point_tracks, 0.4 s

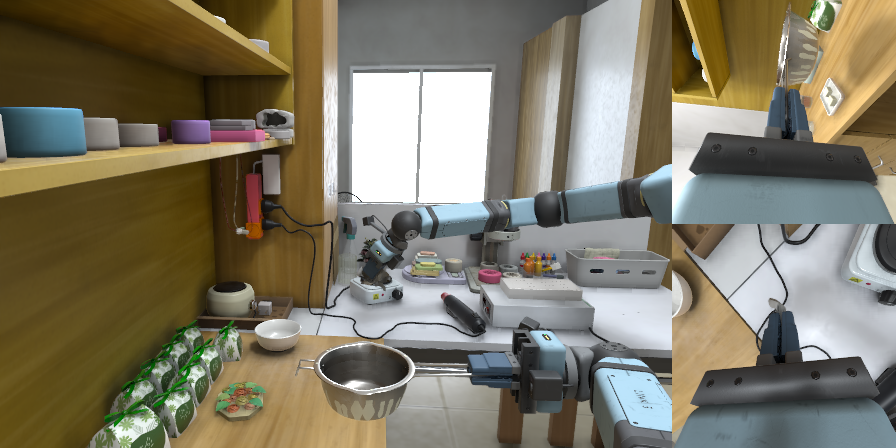R 96 128 1290, -48 72 51, 59 -16 79, 2. L 192 197 640, -100 1 9, 3 98 19, 4. Camera 535, 0 -98 -20
0: (394.0, 239.1, 1.230)
1: (368.0, 270.8, 1.282)
2: (372.2, 268.9, 1.299)
10: (569.7, 370.5, 0.628)
11: (476.9, 376.7, 0.642)
12: (477.4, 360.6, 0.637)

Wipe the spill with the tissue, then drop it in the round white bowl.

0: (370.3, 244.4, 1.164)
1: (342.2, 276.4, 1.216)
2: (346.4, 274.5, 1.232)
10: (569.8, 370.8, 0.628)
11: (477.0, 375.3, 0.642)
12: (477.5, 361.6, 0.638)
